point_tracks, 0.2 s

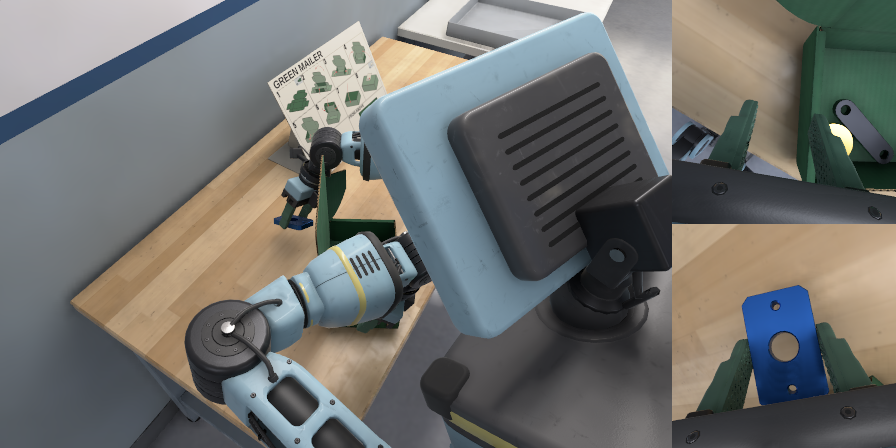R -100 -11 1025, -39 71 58, 62 -27 74, 54. L 57 171 815, -34 57 75, 20 -73 65, 44. Base. Camera 834, 0 -66 -75
0: (310.9, 179.6, 0.955)
1: (281.8, 222.5, 0.998)
2: (303.3, 214.5, 1.052)
10: (392.9, 283.7, 0.725)
11: (367.7, 298.9, 0.836)
12: (362.5, 328.4, 0.794)
base: (0.000, 0.000, 0.000)

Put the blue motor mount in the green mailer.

0: (310.8, 179.8, 0.957)
1: (283.2, 221.9, 1.003)
2: (301.7, 215.1, 1.050)
10: (392.7, 266.7, 0.749)
11: (365.5, 285.7, 0.856)
12: (365.6, 314.5, 0.814)
